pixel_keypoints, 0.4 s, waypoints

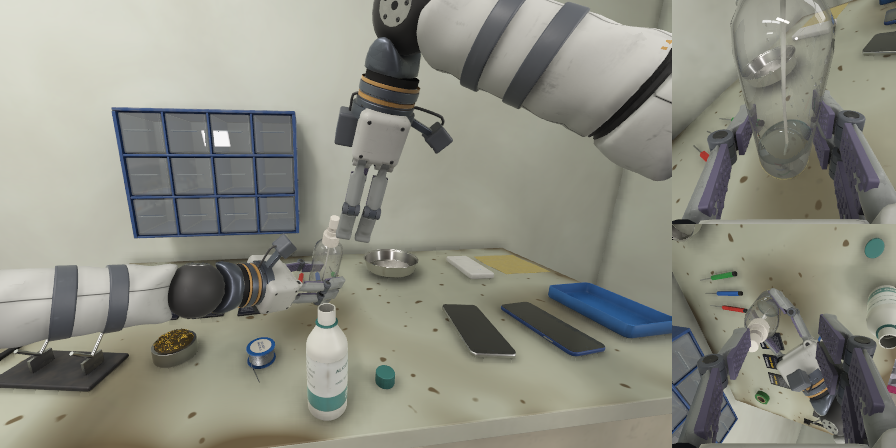R 26 -15 386, -18 78 60, -3 61 -79, 60. L -24 101 515, 67 8 74, 59 55 -59, 49. Camera 307, 0 -97 -23

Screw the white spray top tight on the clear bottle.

R556408482529517451549567429 L432582516495594511477564509
